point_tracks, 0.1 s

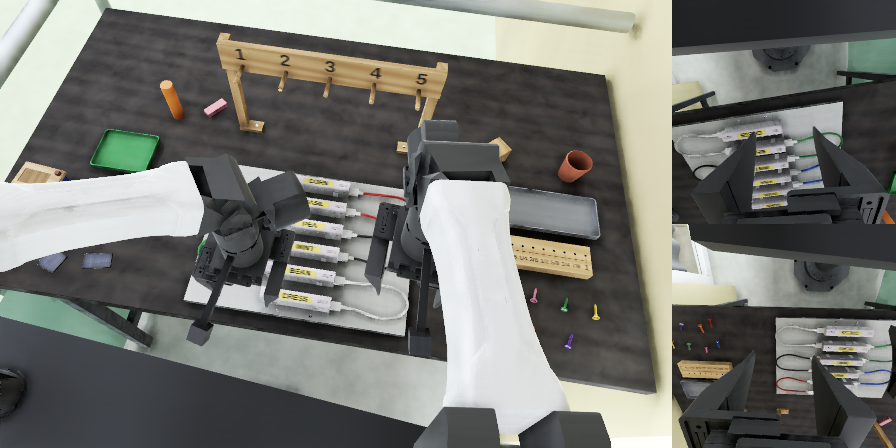R 98 98 608, 1 43 90, -97 -21 10, 75. L -145 112 689, -5 44 90, -98 -21 5, 75. Camera 781, 3 -45 -89
0: (421.8, 264.0, 0.500)
1: (441.5, 302.2, 0.603)
2: (372.7, 286.7, 0.613)
10: (228.8, 269.0, 0.581)
11: (212.3, 288.9, 0.692)
12: (271.4, 302.2, 0.687)

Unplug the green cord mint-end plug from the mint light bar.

10: (228.8, 269.0, 0.581)
11: (214.3, 289.3, 0.692)
12: (269.4, 301.7, 0.687)
